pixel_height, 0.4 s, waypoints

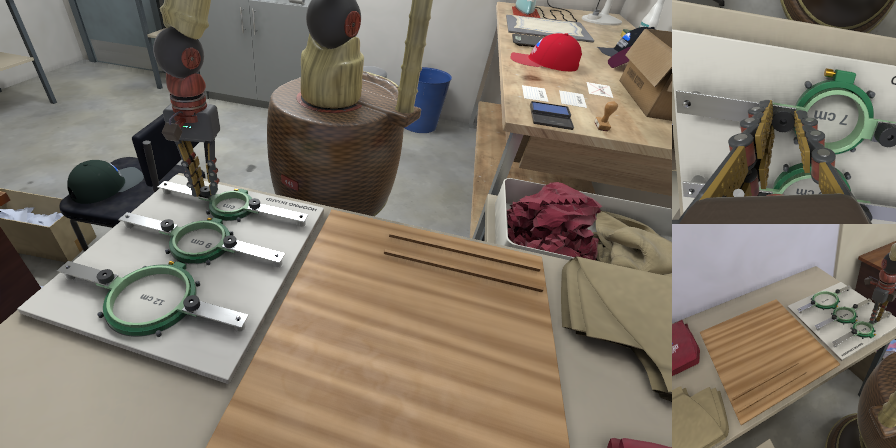R -267 496 715, -1 100 0, 99 1 -11, 22. Base. Camera 559, 3 64 77, 100 -4 0

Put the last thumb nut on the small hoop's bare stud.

R204184063500500500510 B501501500
